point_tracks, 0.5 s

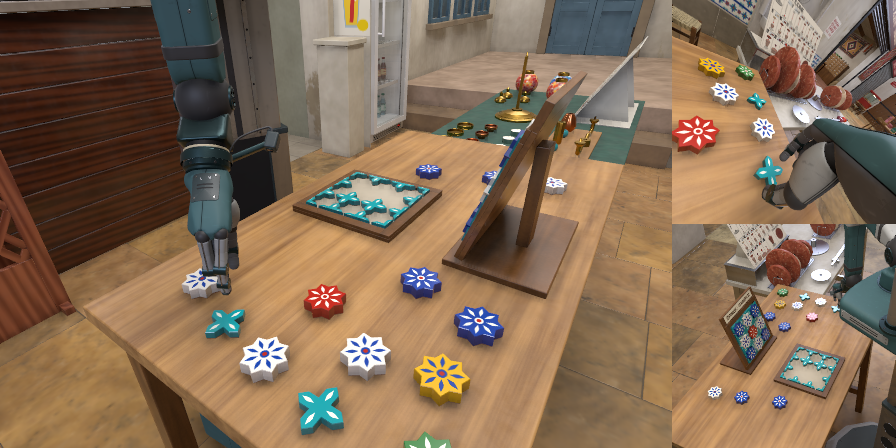R -145 65 547, 7 87 48, 3 48 -88, 25, tips 15 19 125, 16 75 126, 6 44 74. Base. Camera 392, -4 -87 -49
0: (208.9, 190.4, 0.489)
1: (231.2, 262.0, 0.566)
2: (224.6, 281.5, 0.527)
3: (0.015, 0.019, 0.125)
4: (0.016, 0.075, 0.126)
5: (0.006, 0.044, 0.074)
base: (0.000, 0.000, 0.000)

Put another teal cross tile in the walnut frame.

0: (189.5, 205.4, 0.468)
1: (216.5, 277.5, 0.545)
2: (206.7, 299.3, 0.505)
4: (0.015, 0.075, 0.126)
